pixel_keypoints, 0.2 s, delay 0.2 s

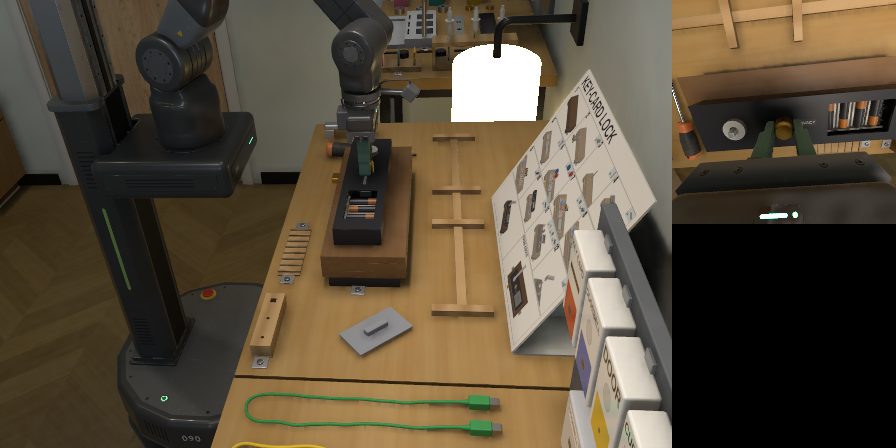R 55 -112 1235, 8 82 56, -13 57 -81, 26. Camera 721, -8 -82 -56

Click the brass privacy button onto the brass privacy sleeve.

R525327504530408501527422507
